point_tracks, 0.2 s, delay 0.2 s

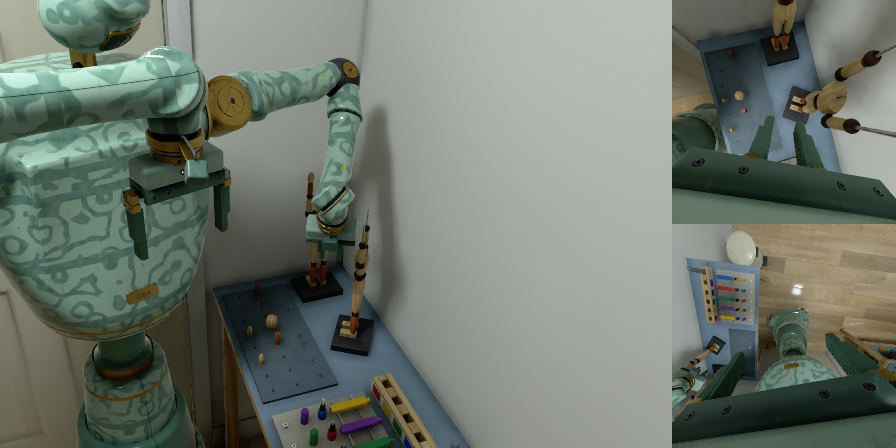R -208 15 792, -7 85 52, -74 30 -60, 110. L -13 71 1383, -3 60 80, 99 10 -3, 28. Base. Camera 1080, 7 -85 -51
0: (175.7, 153.0, 0.730)
1: (222.9, 219.4, 0.831)
2: (136.8, 249.4, 0.753)
10: (331.0, 223.0, 1.286)
11: (339.7, 254.0, 1.382)
12: (319.5, 252.1, 1.383)
base: (0.000, 0.000, 0.000)

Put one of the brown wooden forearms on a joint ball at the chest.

0: (175.8, 153.2, 0.730)
1: (223.0, 219.6, 0.831)
2: (136.9, 249.6, 0.753)
10: (301.8, 234.2, 1.354)
11: (309.9, 262.3, 1.452)
12: (290.4, 261.7, 1.448)
base: (0.000, 0.000, -0.001)
